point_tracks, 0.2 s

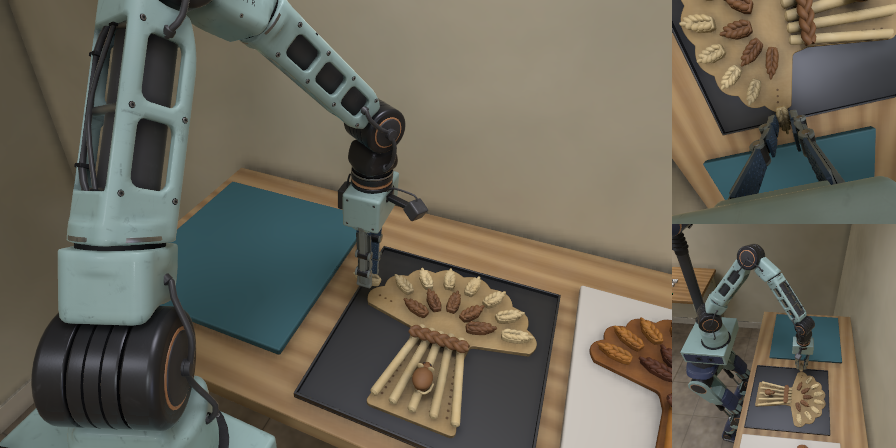R 56 81 895, 1 79 61, -40 56 -73, 21. Base. Camera 674, -1 -80 -60
0: (369.4, 213.9, 0.822)
1: (371.3, 262.1, 0.910)
2: (362.9, 276.9, 0.880)
base: (0.000, 0.000, 0.000)

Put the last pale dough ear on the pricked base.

0: (385.6, 219.2, 0.817)
1: (388.0, 267.9, 0.903)
2: (375.9, 281.4, 0.876)
